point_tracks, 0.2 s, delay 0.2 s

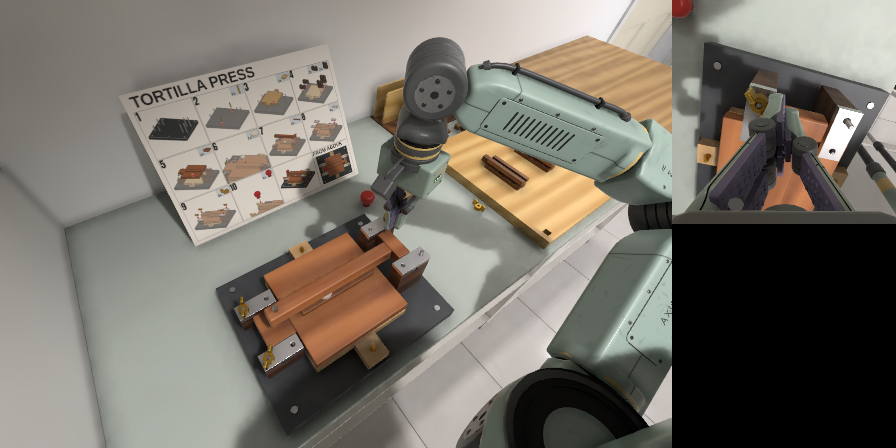R 106 -10 559, -3 63 78, 75 53 -40, 0. Base. Camera 1444, 3 -63 -78
0: (410.8, 163.7, 0.466)
1: (391.6, 214.4, 0.563)
2: (401.2, 220.4, 0.555)
base: (0.000, 0.000, 0.000)

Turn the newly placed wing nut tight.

0: (387.5, 162.0, 0.468)
1: (372.2, 213.1, 0.565)
2: (381.6, 219.2, 0.556)
